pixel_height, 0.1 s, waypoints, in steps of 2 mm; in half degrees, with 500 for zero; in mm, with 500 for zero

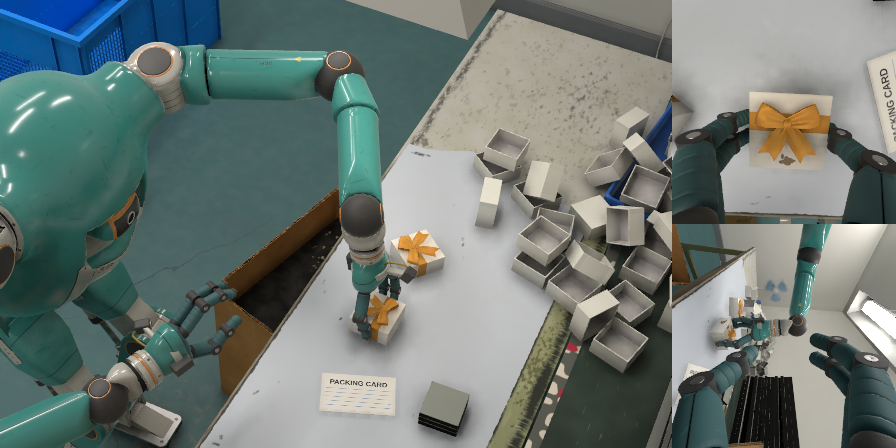R -126 1218 941, 73 -10 68, -17 -99 4, 57, tips 0 -38 146, 12 36 147, -12 36 147. L 126 1377 1062, 18 98 -9, -45 0 -89, 71, tips 0 49 145, 12 -39 146, -12 -39 146. Camera 2157, 3 73 68, 100 -4 0

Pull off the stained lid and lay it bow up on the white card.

R224307463524503479499t500500500i500500500m500500500 L362294420488510510486t500487499i500511499m500511499
